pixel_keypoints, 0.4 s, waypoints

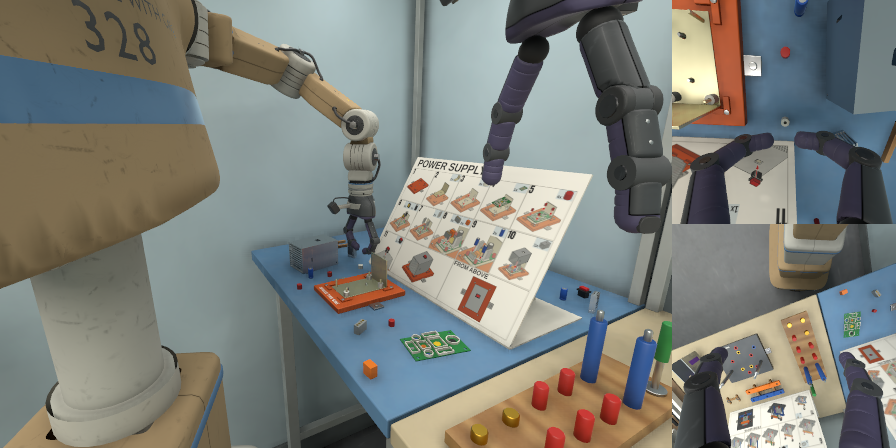R 143 -29 245, 3 96 27, -6 -26 96, 126, tips 0 -74 146, 0 74 147. L 62 71 883, 2 96 26, -52 -21 83, 21, tips 0 19 129, 0 -18 130. Base. Camera 350, -3 -96 -27

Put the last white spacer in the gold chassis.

R731143500 L524491509518555513530563506t500500500i500500500 B500500500
